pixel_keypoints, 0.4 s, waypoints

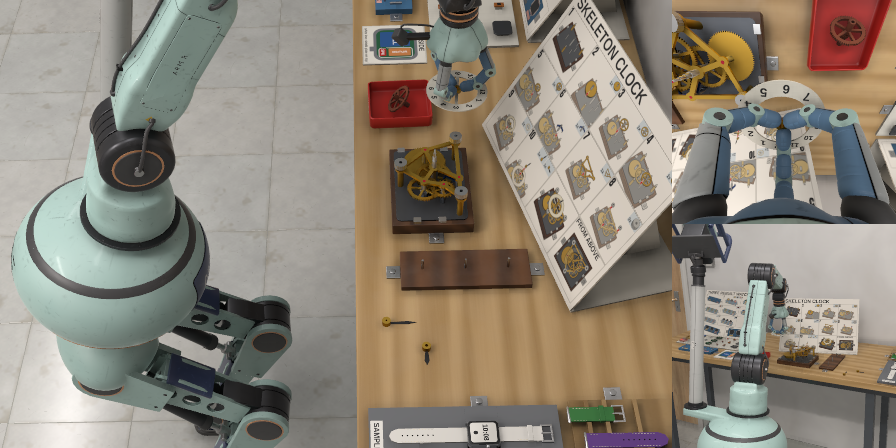R 195 -220 1782, 4 66 75, 50 -66 56, 8, tips 0 -12 132, 8 4 131, -13 7 133. Base. Camera 1315, -4 -66 -75

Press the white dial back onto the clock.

R605274464599366467604355465t500511492i485494489m519489483 B500500500
